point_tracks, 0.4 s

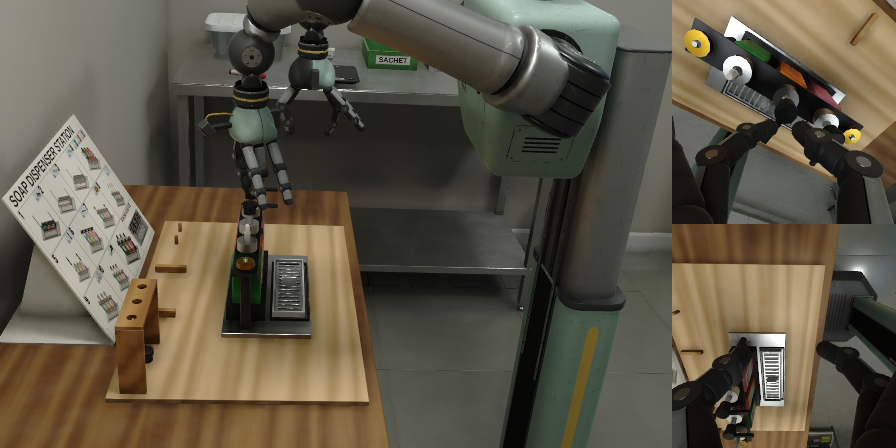R -54 -196 1566, -6 90 43, 99 -1 15, 59, tips 0 -39 145, 23 102 129, 0 37 147, -23 103 129. L -150 -69 1352, -5 90 43, -52 -39 76, 12, tips 0 16 144, 23 -96 135, 0 -13 145, -23 -97 133. Base. Camera 764, 6 -90 -43
0: (311.1, 68.4, 1.514)
1: (289.0, 126.4, 1.560)
2: (327.4, 126.9, 1.572)
3: (0.000, -0.039, 0.145)
4: (0.023, 0.102, 0.129)
5: (0.000, 0.037, 0.147)
6: (-0.023, 0.103, 0.129)
10: (249.8, 118.0, 1.300)
11: (245.4, 180.4, 1.364)
12: (253.3, 186.9, 1.339)
13: (0.000, 0.016, 0.144)
14: (0.023, -0.096, 0.135)
15: (0.000, -0.013, 0.145)
16: (-0.023, -0.097, 0.133)
base: (0.000, 0.000, 0.000)

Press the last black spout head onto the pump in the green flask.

0: (311.2, 68.5, 1.514)
1: (288.9, 126.5, 1.560)
2: (327.7, 127.0, 1.572)
4: (0.023, 0.102, 0.130)
5: (0.000, 0.038, 0.147)
10: (250.2, 113.3, 1.297)
11: (243.7, 174.3, 1.368)
12: (256.1, 184.4, 1.329)
13: (0.000, 0.025, 0.145)
14: (0.023, -0.103, 0.129)
15: (0.000, -0.023, 0.146)
16: (-0.023, -0.103, 0.129)
